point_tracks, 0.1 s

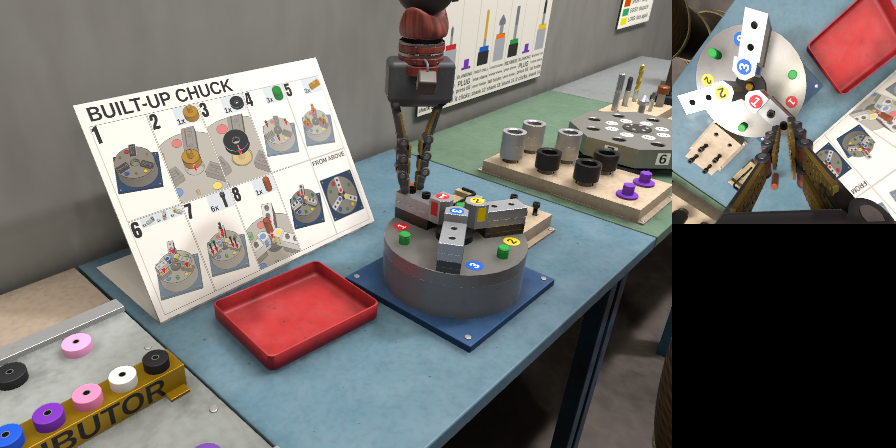R 117 -73 896, -1 89 46, -100 0 -3, 10. Camera 507, 1 -88 -47
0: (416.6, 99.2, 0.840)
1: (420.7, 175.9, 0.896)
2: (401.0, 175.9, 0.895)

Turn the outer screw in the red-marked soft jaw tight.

0: (416.9, 99.1, 0.840)
1: (417.7, 176.1, 0.895)
2: (404.7, 175.7, 0.896)
